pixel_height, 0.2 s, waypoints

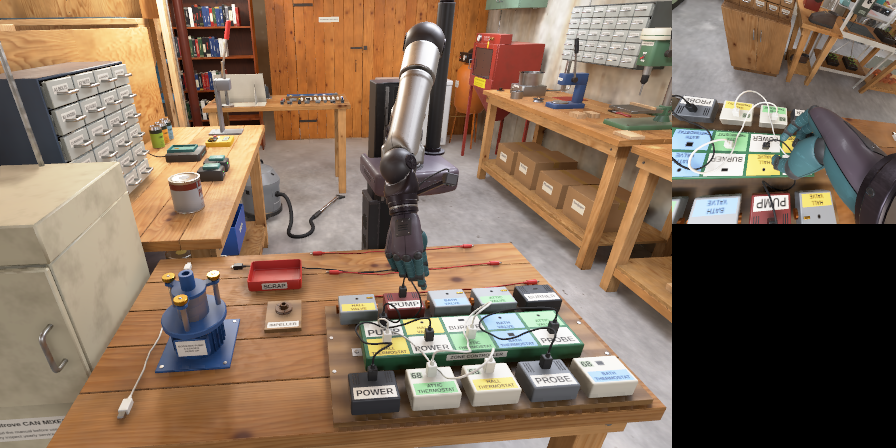R 176 473 686, 33 94 2, -29 12 -95, 14, tips 15 27 124, 15 68 126, 6 43 74, -10 40 66, -21 39 59. Base. Camera 670, -1 45 89, 100 1 0

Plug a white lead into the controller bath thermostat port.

R387267196510510510501t500500500i500500500m500500500r500500500l500500500 B500500500
